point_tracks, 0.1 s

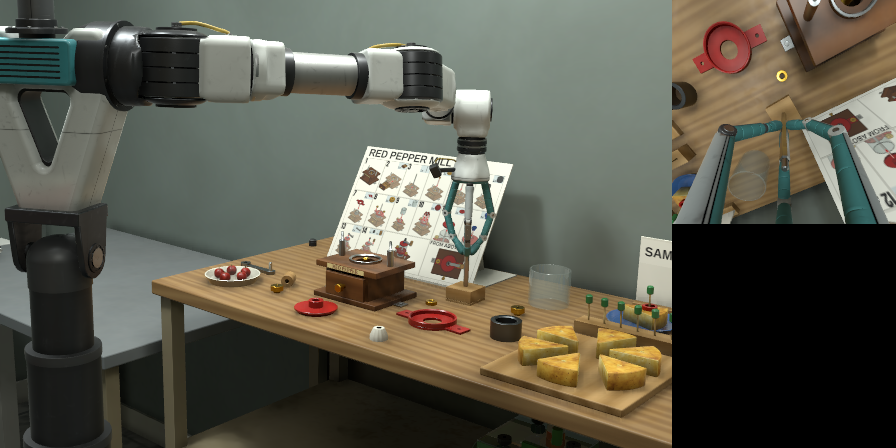R 273 53 1897, -1 98 22, 17 -21 96, 6, tips 0 -9 200, 8 5 200, -8 5 200. Base. Camera 566, 1 -98 -21
0: (468.8, 191.8, 1.871)
1: (466.1, 250.1, 1.885)
2: (466.5, 247.0, 1.910)
3: (0.000, -0.009, 0.200)
4: (0.008, 0.005, 0.200)
5: (-0.008, 0.005, 0.200)
base: (0.000, 0.000, 0.000)

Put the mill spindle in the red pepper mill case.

0: (468.8, 190.7, 1.871)
1: (466.1, 248.7, 1.888)
2: (466.4, 246.4, 1.907)
3: (0.000, 0.005, 0.194)
4: (-0.010, -0.005, 0.191)
5: (0.010, -0.006, 0.191)
